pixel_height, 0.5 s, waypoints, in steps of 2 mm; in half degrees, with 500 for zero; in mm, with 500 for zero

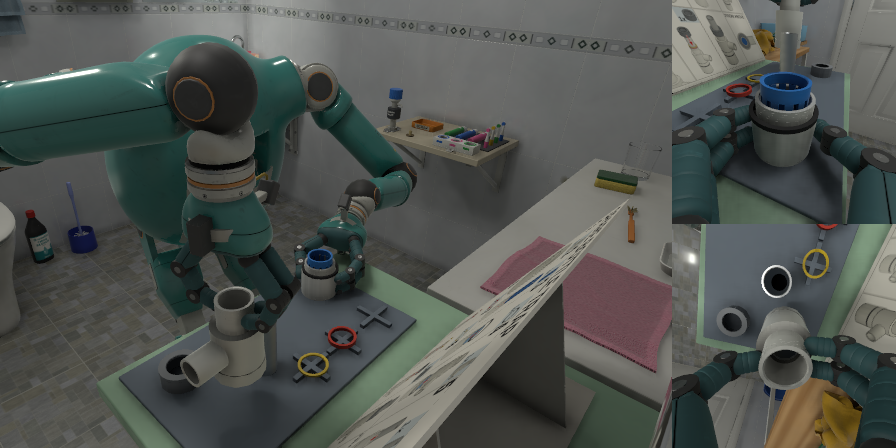R -94 314 376, 1 100 1, 92 -1 -39, 33, tips 0 -25 129, 12 24 130, -12 25 130. L -7 422 611, -32 20 -92, -94 -1 33, 50, tips 0 34 145, 12 -34 146, -12 -34 146. Camera 1254, 2 47 88, 100 -4 0

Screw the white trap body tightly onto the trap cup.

R267235499500480500485t500509496i500493497m500492497 L320276415501500500485t500467489i500528492m500529492
